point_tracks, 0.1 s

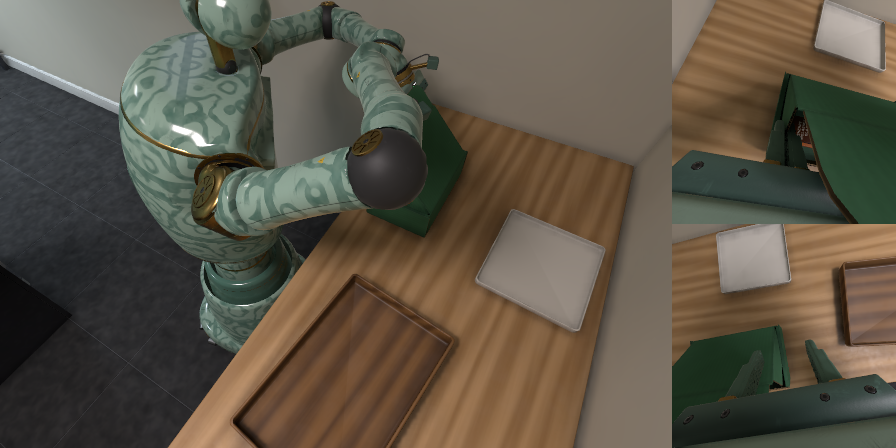R 140 -113 784, 40 70 59, -49 71 -51, 58. L 228 -257 998, 54 71 45, -51 70 -51, 2. Base. Camera 794, -4 -59 -81
0: (385.3, 115.4, 0.713)
1: (412.4, 154.7, 0.804)
2: (396.8, 179.5, 0.764)
10: (402.4, 81.9, 0.945)
11: (422.3, 125.3, 0.993)
12: (425.7, 120.4, 1.004)
base: (0.000, 0.000, 0.000)

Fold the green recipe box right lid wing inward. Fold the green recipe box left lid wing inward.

0: (407.6, 122.7, 0.739)
1: (432.1, 155.9, 0.837)
2: (415.2, 187.6, 0.786)
10: (402.6, 82.0, 0.946)
11: (422.6, 125.3, 0.994)
12: (425.6, 120.9, 1.004)
